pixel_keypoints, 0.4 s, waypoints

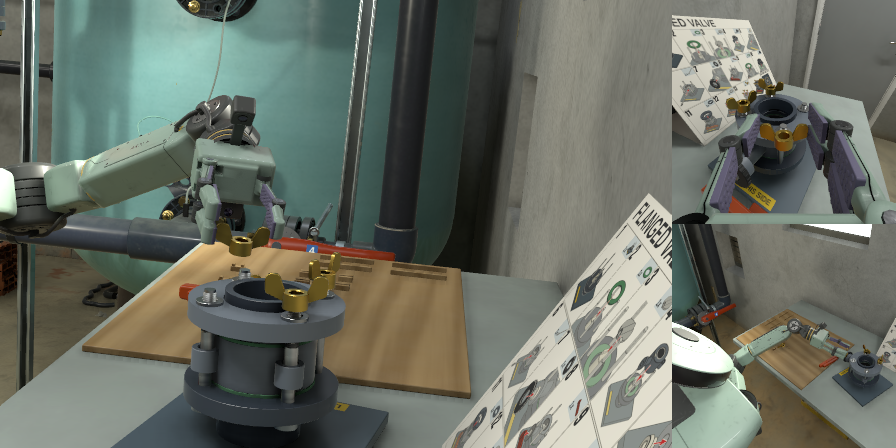R -91 -4 898, 19 44 -88, -96 -11 -26, 52. Base. Camera 376, 8 -98 -20

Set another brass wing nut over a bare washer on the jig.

R396445468442507458377503461
